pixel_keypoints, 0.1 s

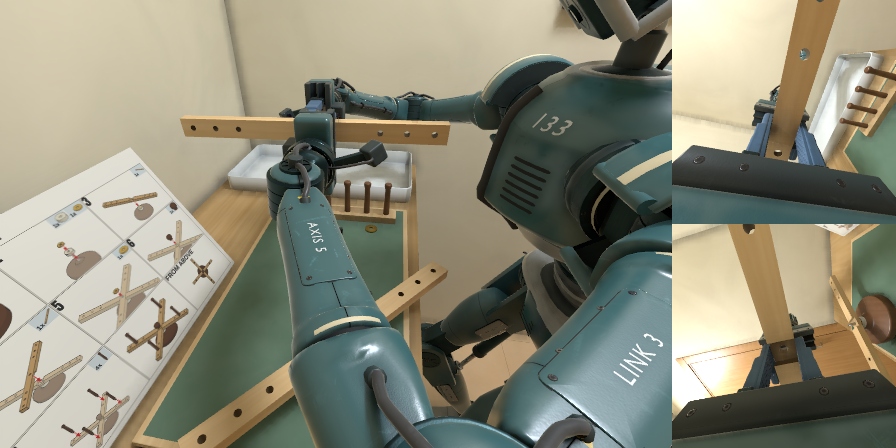R -44 -160 529, -16 57 -80, 3 82 58, 32. L -11 -154 520, 16 -57 80, 2 81 58, 32. Base. Camera 474, -2 -82 -57

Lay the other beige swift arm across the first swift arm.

R487327500473348517473365483 L476404500492368483492350518
